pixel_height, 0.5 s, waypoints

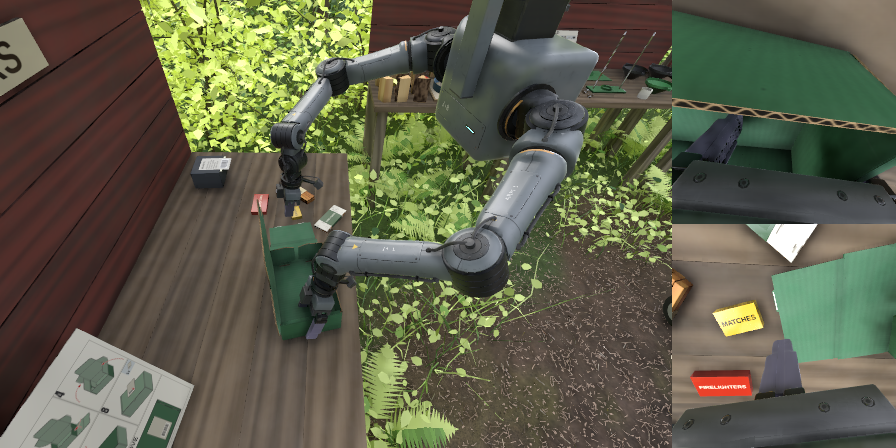R -145 788 821, -14 99 -4, 24 0 -97, 0. L -60 832 449, -32 93 -18, 28 -9 -96, 93. Base. Camera 855, 1 72 70, 100 -2 0

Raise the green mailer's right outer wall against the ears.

R286216026500500500500 L309319009499500499501 B500500500
